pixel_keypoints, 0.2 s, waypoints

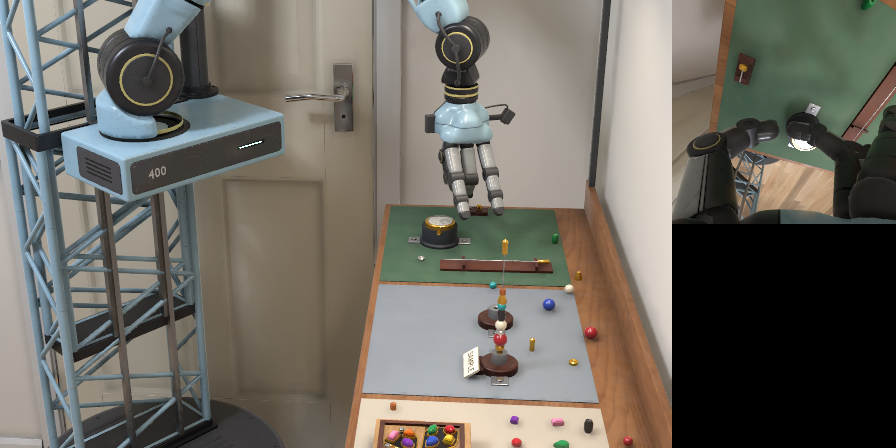R 225 -58 1899, 2 92 38, 21 37 -91, 8, tips 0 -18 158, 30 125 157, 0 14 160, -30 121 160. Camera 765, -2 -92 -39

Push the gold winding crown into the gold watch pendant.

R628352509618443507635448511t500501500i500499500m500501499r500505496
